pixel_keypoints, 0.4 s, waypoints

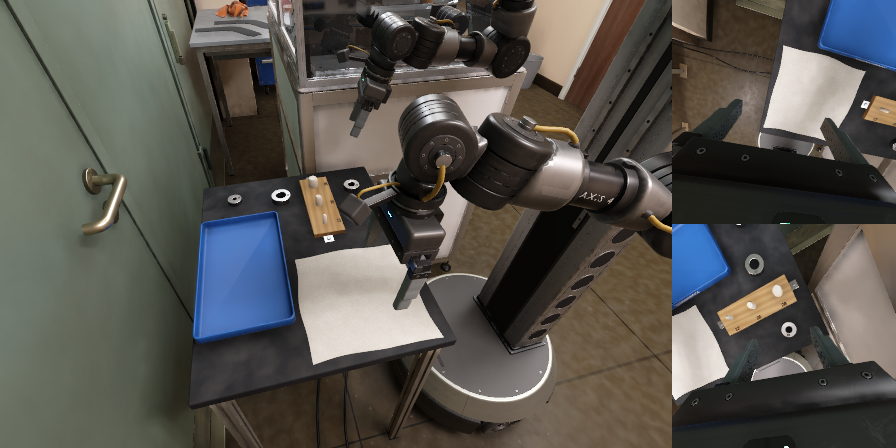R 47 -250 823, -35 67 65, 1 -69 72, 71. L 74 64 485, -15 74 66, -26 -67 70, 110. Base. Camera 594, 0 -72 -69

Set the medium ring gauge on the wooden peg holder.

R534343591516416586515388580 L562549662530575626556674651 B500500500
